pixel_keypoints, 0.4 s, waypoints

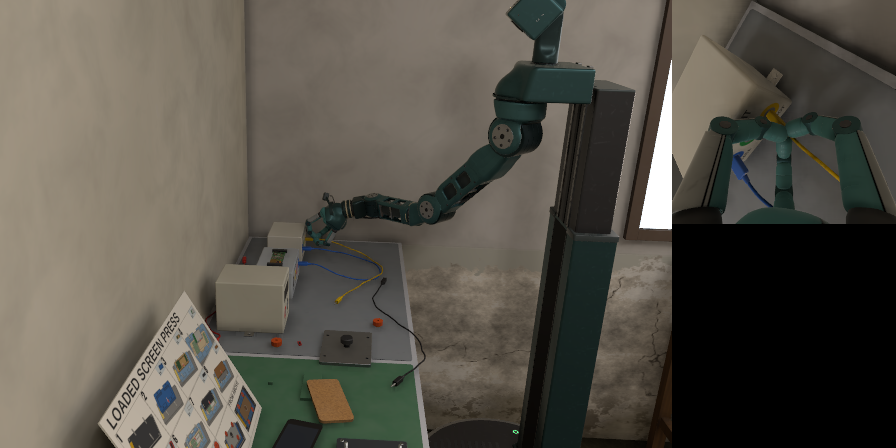R -76 51 2141, -62 65 43, 78 55 30, 1, tips 0 -5 133, 9 5 137, -9 5 137. Base. Camera 791, 3 -95 -33

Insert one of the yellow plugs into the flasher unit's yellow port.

R499486500471516499482527502t500485504i507504500m493504500 B500500499
